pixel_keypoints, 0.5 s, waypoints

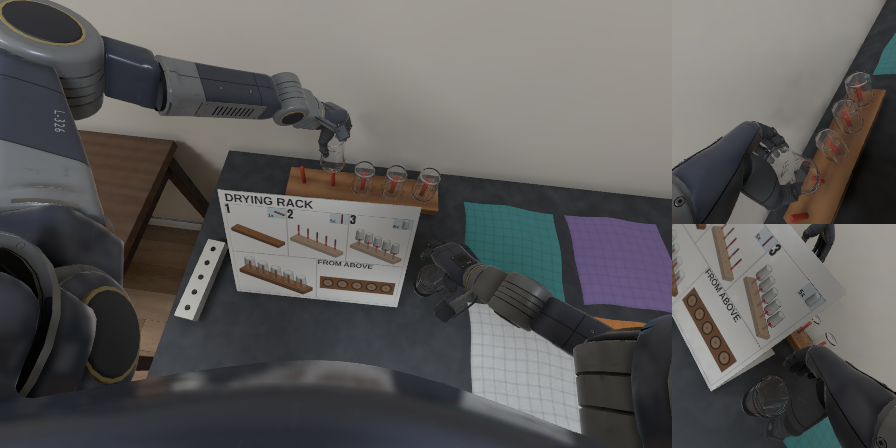R 228 115 689, 1 43 90, -35 -84 41, 82, tips 14 -2 124, 21 95 126, 4 96 125, -12 95 121, -27 93 108. L -5 -196 744, 0 44 90, -61 71 -35, 50, tips 15 -15 124, 22 -79 125, 4 -80 126, -13 -74 121, -28 -76 109. Base. Head 6 64. Camera 801, 0 -43 -90

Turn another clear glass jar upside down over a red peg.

R612551526607609521585545523t500500500i500500500m500500500r500499500l499503499 L497348563490408558504388550t501480497i499512499m500507499r500500500l500500500 B500500500 E500500
